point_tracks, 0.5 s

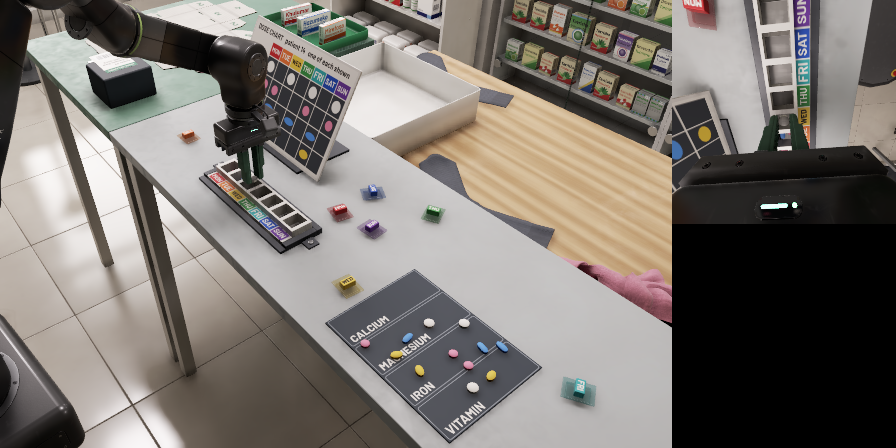R -157 -94 1175, 1 77 64, -78 40 -48, 15. Base. Camera 729, -1 -77 -64
0: (245.2, 116.8, 1.099)
1: (259.4, 169.6, 1.183)
2: (243.6, 176.4, 1.166)
base: (0.000, 0.000, 0.000)

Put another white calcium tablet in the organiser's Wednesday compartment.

0: (239.1, 122.5, 1.111)
1: (252.7, 174.7, 1.195)
2: (238.1, 180.9, 1.179)
